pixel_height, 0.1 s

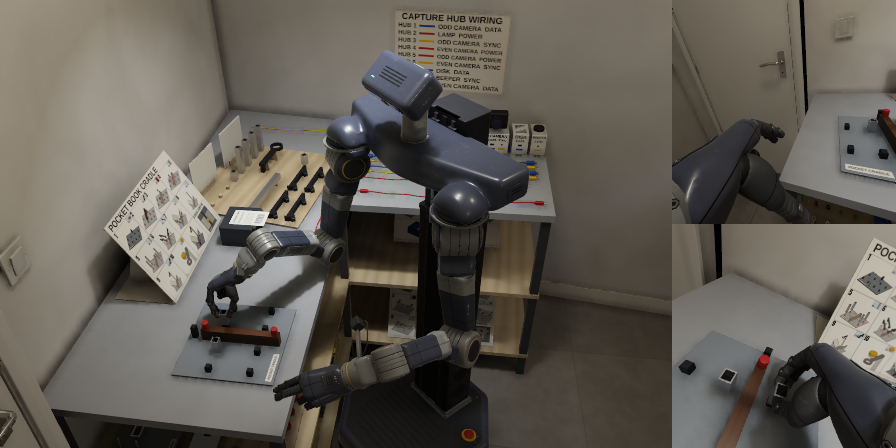R -366 1195 1233, -7 96 -26, -97 -1 24, 15, tips 13 31 124, 23 60 126, 6 62 125, -10 43 56, -22 42 51. L -135 1143 927, -45 80 38, 86 28 43, 96, tips 15 12 123, 23 -106 124, 6 -106 125, -10 -40 66, -21 -39 60. Base. Camera 1260, -3 60 80, 100 5 0

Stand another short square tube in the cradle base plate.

R223313061500500500486t502517494i499491497m500494498r500499500l501500500 L301387117t500500500i499500500m500500500r500500500l500500501 B500500500
